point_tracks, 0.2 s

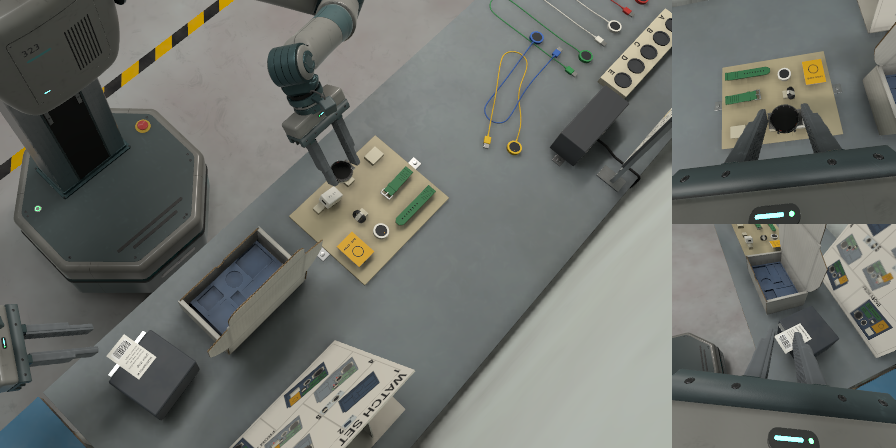R -429 201 1213, 64 4 76, 32 89 -32, 30. L 13 -112 1441, 37 68 63, -68 66 -32, 55. Base. Camera 1395, 8 -37 -93
0: (16.4, 345.9, 1.121)
1: (82.3, 326.2, 1.221)
2: (88.4, 353.4, 1.204)
10: (319.1, 122.9, 1.364)
11: (328.9, 180.0, 1.429)
12: (353.8, 156.5, 1.453)
base: (0.000, 0.000, 0.000)

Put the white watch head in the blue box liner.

0: (16.2, 345.9, 1.121)
1: (82.2, 326.2, 1.220)
2: (88.3, 353.4, 1.204)
10: (292.7, 142.4, 1.335)
11: (304.1, 199.6, 1.399)
12: (329.2, 176.2, 1.423)
